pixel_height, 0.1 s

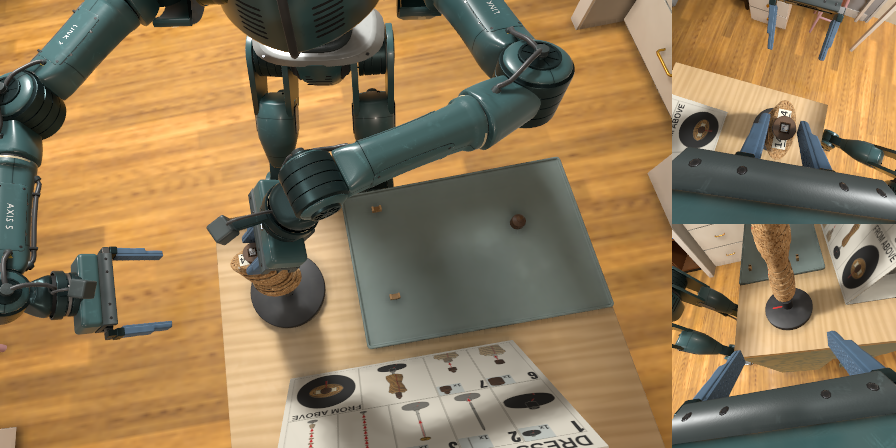R -355 715 147, 68 71 18, 25 0 -97, 110. L -173 620 179, -53 84 -11, -21 0 98, 38. Base. Camera 900, -8 94 33, 100 9 0

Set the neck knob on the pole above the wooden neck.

L261247292 B500500500
